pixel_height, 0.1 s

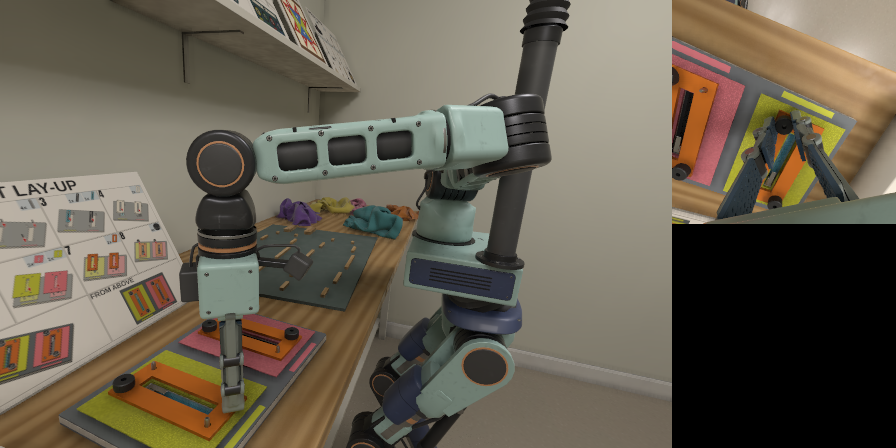R -112 310 364, 1 100 1, 30 0 -95, 23. Base. Camera 359, 2 24 97, 100 -6 0

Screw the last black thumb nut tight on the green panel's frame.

R231387045500502501512 B500500500
